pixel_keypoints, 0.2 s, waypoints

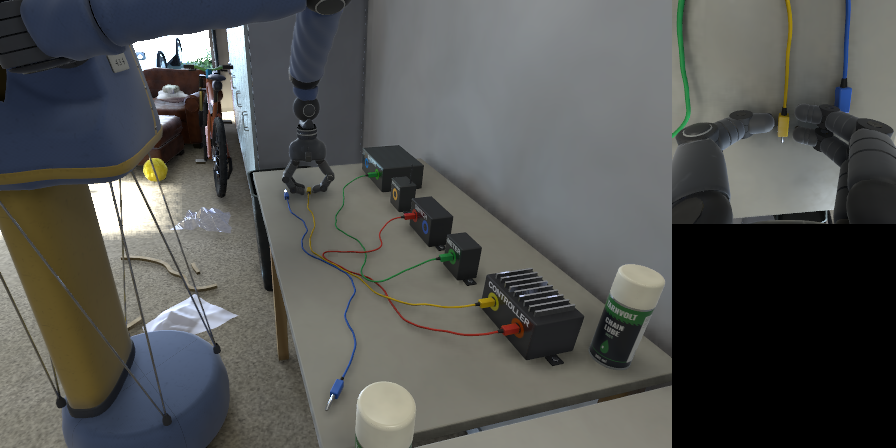R -86 -101 1389, 0 88 47, -100 1 -3, 23, tips 0 -23 158, 15 22 160, -15 22 159. Base. Camera 571, 1 -88 -47

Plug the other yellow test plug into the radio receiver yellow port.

R471399502478454502467454502t500501500i500500501m500500501 B500500500
